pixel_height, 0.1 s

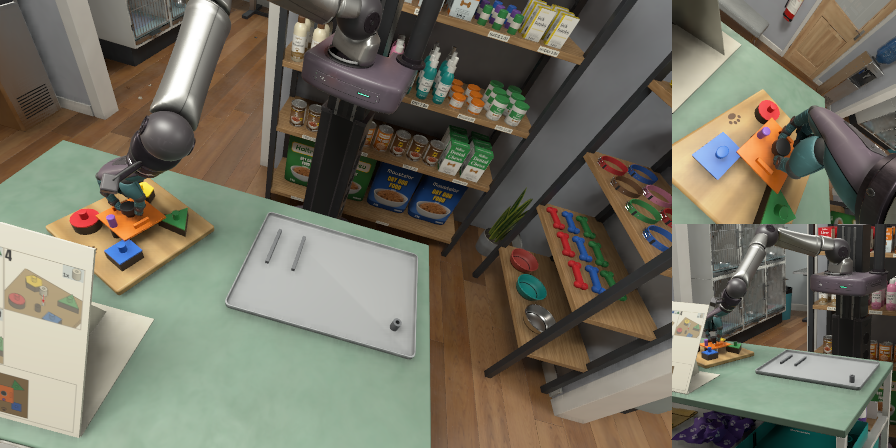R -310 555 485, 0 100 0, -95 0 32, 12, tips 12 28 124, 19 66 125, 7 45 69, -10 42 62, -22 40 55. Base. Camera 633, 15 72 68, 98 -21 0

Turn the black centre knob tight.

R128206079500500500488t507509498i498492498m500500500r500500500l500500499 B500500500
